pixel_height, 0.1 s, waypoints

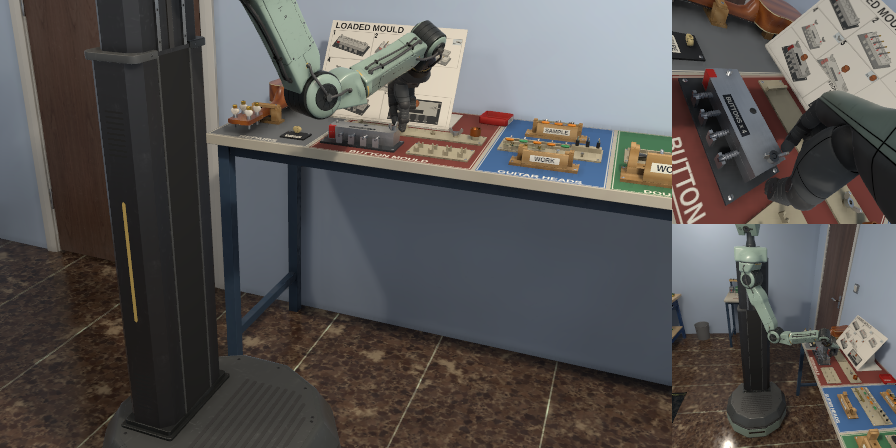R 173 489 1818, 0 100 0, -22 0 98, 23, tips 19 27 149, 19 87 150, 8 52 90, -13 49 79. Base. Camera 555, 1 40 92, 100 -2 0

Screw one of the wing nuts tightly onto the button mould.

R404123066500500500499t500501500i499500501m500500500r500500500 B500500500
